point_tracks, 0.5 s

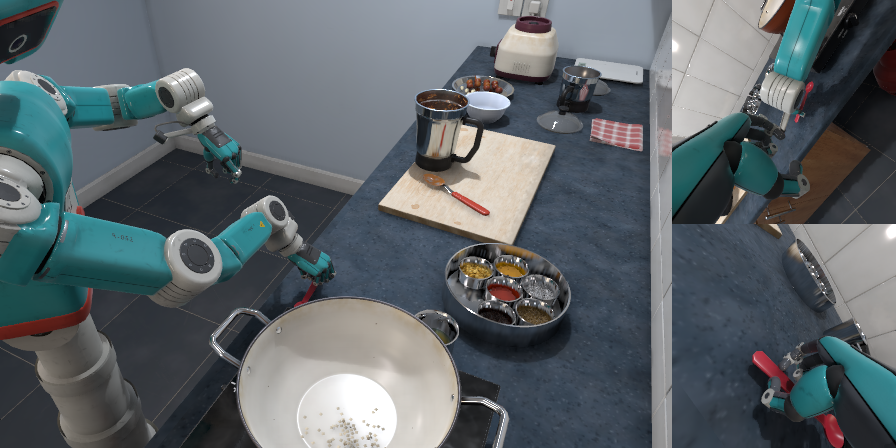R -32 103 917, 4 77 64, 97 12 -21, 5, tips 12 19 72, 12 39 73, 5 30 42, -6 29 37, -15 27 34. L -193 -75 883, 0 80 60, -85 -31 42, 16, tips 10 -13 72, 11 -48 73, 4 -29 49, -6 -27 43, -14 -26 39. Camera 655, 0 -80 -60
0: (312.7, 229.6, 0.841)
1: (310.7, 279.4, 0.920)
2: (324.0, 281.4, 0.914)
3: (0.012, 0.019, 0.072)
4: (0.012, 0.039, 0.073)
5: (0.005, 0.030, 0.042)
6: (-0.006, 0.029, 0.037)
7: (-0.015, 0.027, 0.034)
10: (213.7, 115.1, 0.812)
11: (215.6, 176.7, 0.891)
12: (231.4, 182.4, 0.876)
13: (0.010, -0.013, 0.072)
14: (0.011, -0.048, 0.073)
15: (0.004, -0.029, 0.049)
16: (-0.006, -0.027, 0.043)
17: (-0.014, -0.026, 0.039)

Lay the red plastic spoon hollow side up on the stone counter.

0: (309.1, 235.9, 0.858)
1: (307.3, 287.2, 0.931)
2: (318.0, 288.6, 0.927)
3: (0.012, 0.026, 0.069)
4: (0.013, 0.032, 0.069)
7: (-0.014, 0.027, 0.034)
10: (213.8, 115.2, 0.812)
11: (215.8, 176.8, 0.891)
12: (231.5, 182.5, 0.876)
13: (0.011, -0.013, 0.072)
